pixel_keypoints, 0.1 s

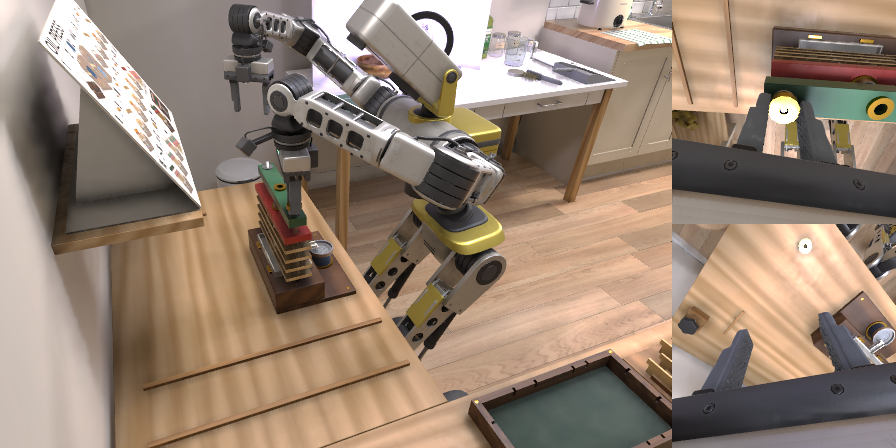R -211 -292 1215, -2 83 56, 98 13 -17, 67. L -80 -42 923, -2 83 56, -22 -55 81, 27. Base. Camera 1539, 2 -83 -56

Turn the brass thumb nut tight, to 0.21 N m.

R412253499 L455380500459458498456475502 B500500500
